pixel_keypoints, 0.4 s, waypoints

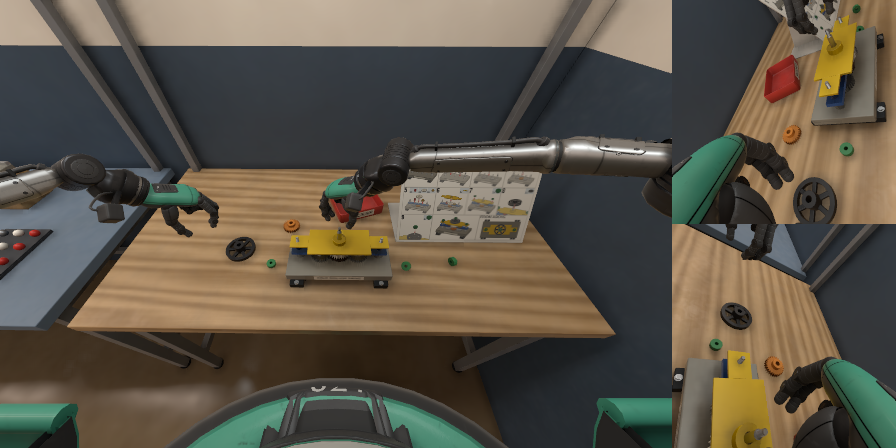R 8 -11 555, 1 66 75, -82 -43 39, 42, tips 15 19 125, 24 76 126, 7 75 125, -10 41 66, -21 39 59. L -332 6 546, -1 66 75, -77 47 -43, 40, tips 15 -19 125, 24 -74 125, 6 -75 126, -10 -40 66, -21 -39 60. Base. Head 0 47. Camera 606, 0 -66 -75

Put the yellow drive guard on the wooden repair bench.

R503472610513528591491511592t500500500i500500500m500501500r500500500l500500500 L338445501349512498377493503t500500500i500500500m500501500r500500500l500500500 B500500500 E500499
